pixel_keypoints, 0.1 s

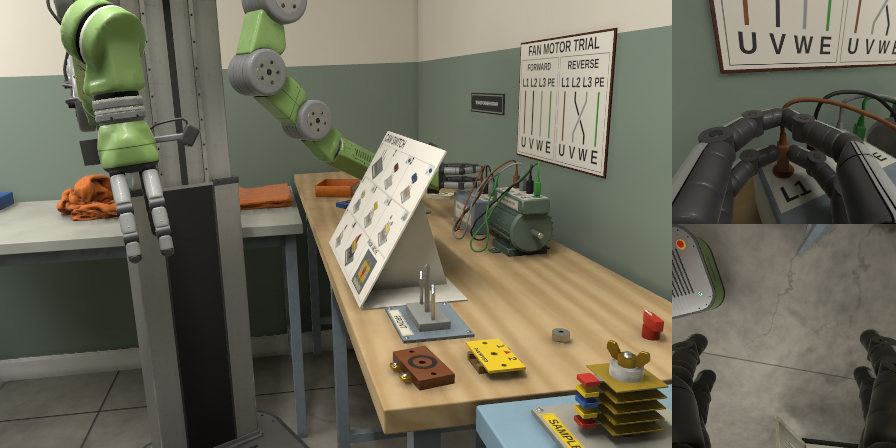R -246 19 738, 13 97 20, 37 14 -92, 126, tips 18 -74 147, 18 74 147, -18 74 147, -18 -74 147. L 375 -127 1503, 96 3 -29, -29 27 -92, 0, tips 18 2 146, 18 -6 146, -18 -11 145, -18 10 145. Base. Camera 381, -4 -97 -24

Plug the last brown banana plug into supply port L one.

R293382500307507500315534500r500500500 L595435502640437502640435502t500462469i500550454m500548460r500452459 B500500500
